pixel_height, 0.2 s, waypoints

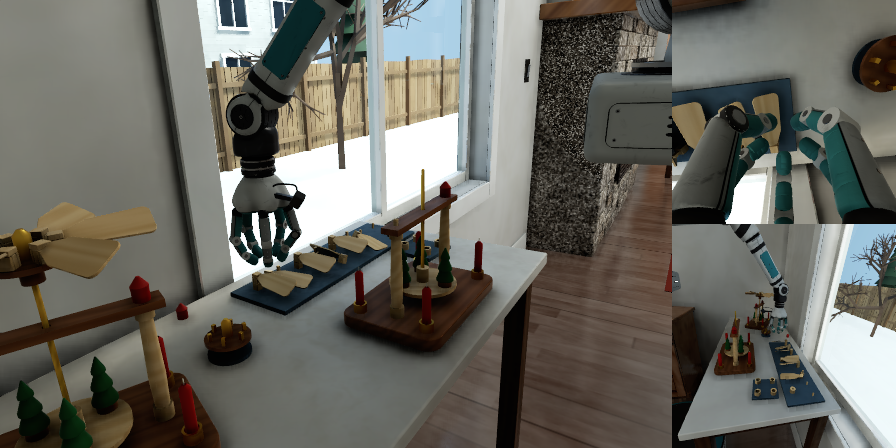R -143 315 805, 0 100 0, -99 0 13, 35, tips 0 -25 147, 24 -8 147, 15 20 147, -15 21 146, -25 -8 147. Base. Camera 423, -2 31 95, 100 5 0

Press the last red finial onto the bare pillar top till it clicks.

R266253107500500500501t500500500i500500500m500500500r500500500l500500500 B531529500
